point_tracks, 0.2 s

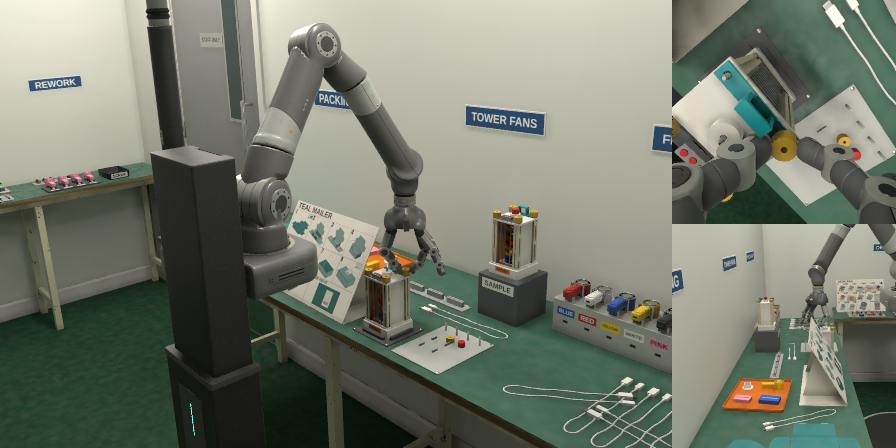R 191 115 1850, 4 95 31, 100 -3 -4, 18, tips 0 -22 176, 30 96 176, 0 20 178, -30 95 176. Base. Camera 881, -4 -95 -31
0: (404.0, 223.2, 1.814)
1: (397.4, 264.9, 1.851)
2: (411.4, 264.5, 1.850)
3: (0.000, -0.022, 0.176)
4: (0.030, 0.096, 0.176)
5: (0.000, 0.020, 0.178)
6: (-0.030, 0.095, 0.176)
base: (0.000, 0.000, 0.000)

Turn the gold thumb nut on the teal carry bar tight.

0: (404.0, 222.9, 1.814)
1: (397.4, 265.6, 1.844)
2: (411.4, 263.2, 1.856)
3: (0.000, -0.025, 0.176)
4: (0.030, 0.097, 0.175)
5: (0.000, 0.022, 0.178)
